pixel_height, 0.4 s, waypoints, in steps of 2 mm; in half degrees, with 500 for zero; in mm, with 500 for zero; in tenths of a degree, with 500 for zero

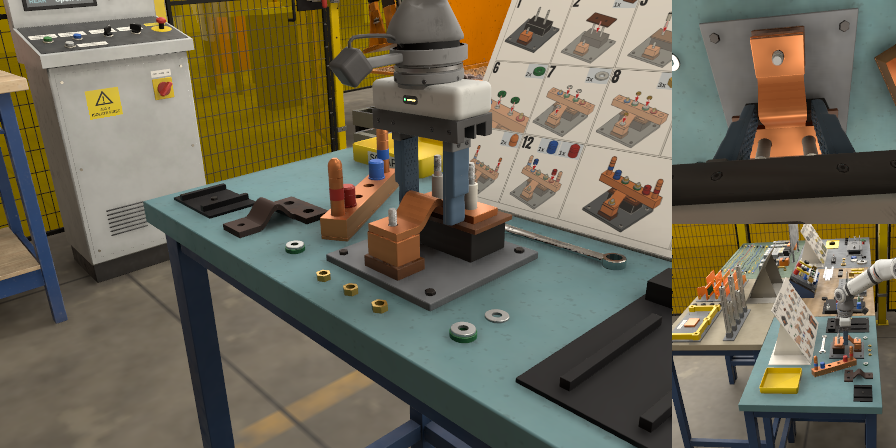R 80 209 575, 1 100 -1, -61 1 79, 50. Base. Camera 1120, -2 36 93, 100 6 0

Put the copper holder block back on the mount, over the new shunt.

R425171471500496500500 B500500500
